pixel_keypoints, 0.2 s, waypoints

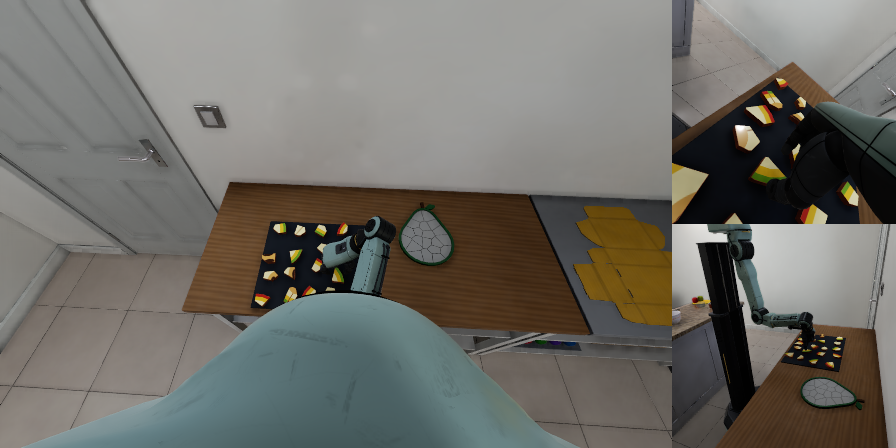R 2 166 914, 0 55 83, -100 3 -1, 26, tips 19 25 149, 19 87 150, 8 53 89, -14 49 80. Base. Camera 1762, 0 -55 -83

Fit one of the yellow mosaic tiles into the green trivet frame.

R501546504507569503494570504t500500500i500500500m500500500r500499500 B500500500
